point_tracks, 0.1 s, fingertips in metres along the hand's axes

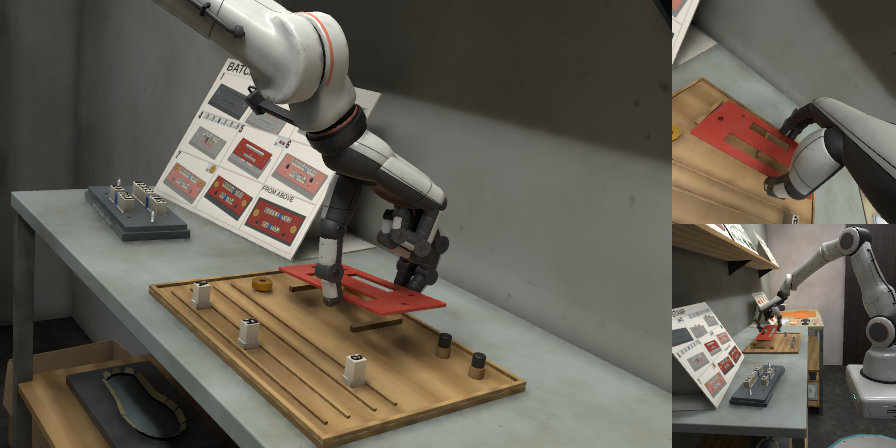R 44 71 908, -7 97 22, 84 -6 54, 86, tips 21 12 177, 33 119 178, 9 119 177, -14 60 80, -31 59 72. Base. Camera 388, 12 -95 -27
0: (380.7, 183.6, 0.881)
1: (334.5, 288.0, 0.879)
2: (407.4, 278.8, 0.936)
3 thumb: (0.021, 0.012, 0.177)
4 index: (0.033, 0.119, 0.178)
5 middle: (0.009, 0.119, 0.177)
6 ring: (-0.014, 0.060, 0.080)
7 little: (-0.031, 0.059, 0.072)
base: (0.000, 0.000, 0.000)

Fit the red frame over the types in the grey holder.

0: (368.6, 161.9, 0.891)
1: (324.8, 262.6, 0.898)
2: (392.5, 259.2, 0.938)
3 thumb: (0.021, 0.041, 0.174)
4 index: (0.032, 0.106, 0.177)
5 middle: (0.008, 0.103, 0.175)
6 ring: (-0.014, 0.060, 0.079)
